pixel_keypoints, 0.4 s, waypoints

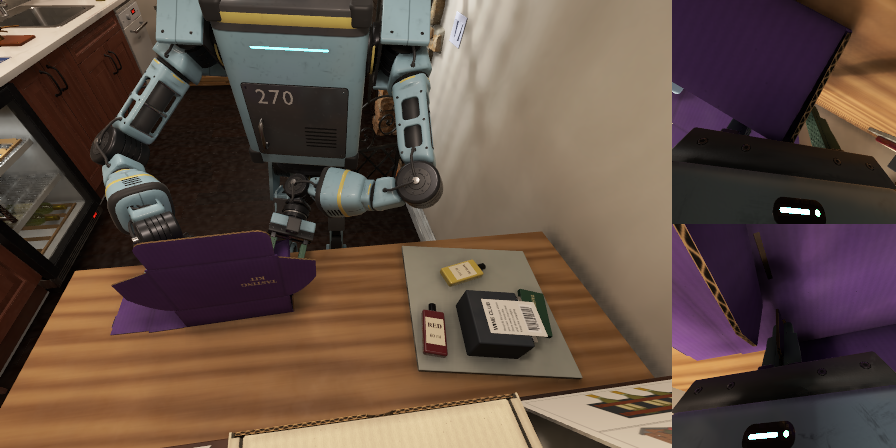R -347 194 703, 2 85 52, 99 -10 12, 2. L -129 102 726, -17 92 -36, 95 25 20, 62. Base. Camera 1495, 2 -67 -74

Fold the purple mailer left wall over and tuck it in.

R337565507350624508356622507 L450494475461566518436565532 B500500500
